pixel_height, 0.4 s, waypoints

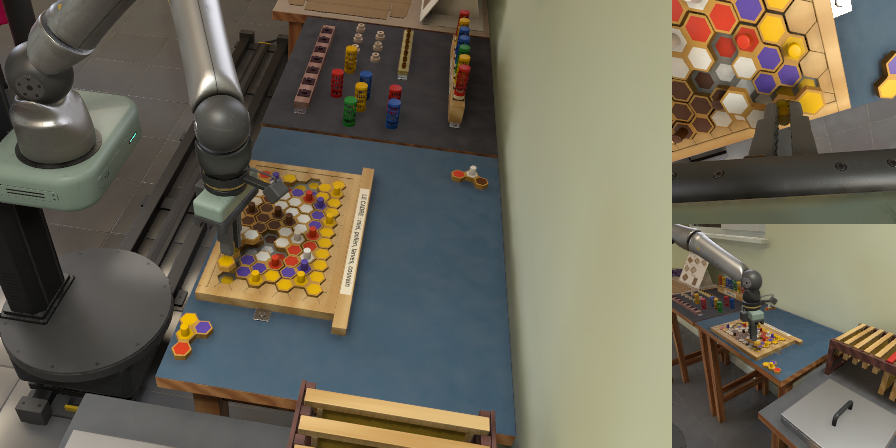R -123 714 741, 0 100 0, -39 0 -92, 11. Base. Camera 779, 4 67 74, 100 -6 0

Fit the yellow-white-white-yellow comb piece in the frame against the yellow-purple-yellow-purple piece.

R230246057500500500489 B500500500
